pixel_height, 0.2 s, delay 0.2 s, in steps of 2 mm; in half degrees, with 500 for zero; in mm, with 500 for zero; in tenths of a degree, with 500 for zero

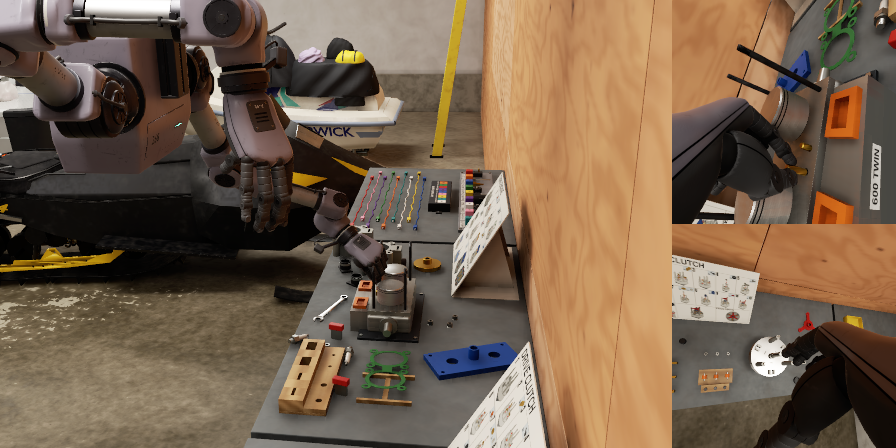R -121 301 987, -36 89 29, 62 46 -64, 96, tips 15 -12 123, 26 105 124, 5 106 125, -16 106 122, -40 102 103. L 94 855 1933, 41 90 14, -58 14 80, 0, tips 14 -39 124, 21 -55 125, 5 -45 63, -12 -43 56, -28 -40 51. Base. Camera 1753, -1 33 94, 100 2 0

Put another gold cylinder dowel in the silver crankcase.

R251191726t500500500 L378282447t504489496i499511495m500500501r500500500l500500500 B500500500
